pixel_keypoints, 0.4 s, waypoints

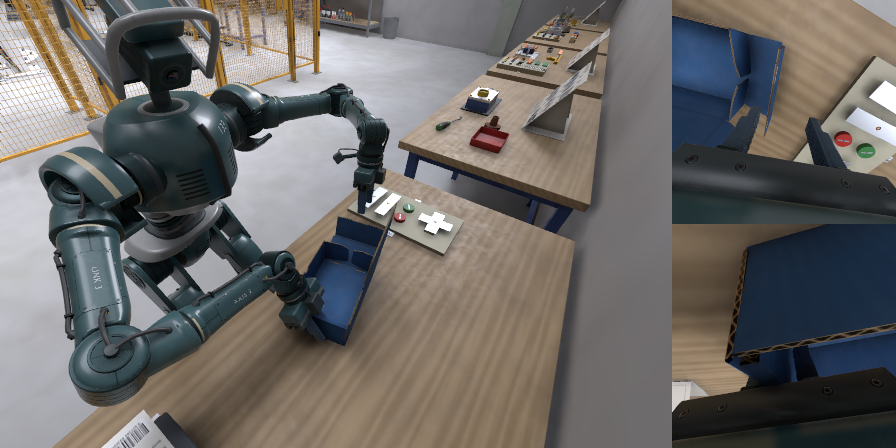R -33 252 723, 43 79 43, 37 -59 72, 22. L 84 -58 878, -3 83 56, 38 -51 77, 58. Base. Camera 697, 5 -74 -67

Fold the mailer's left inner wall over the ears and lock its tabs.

R461608510481672507489650507 L535430575535480555529493568 B500500500
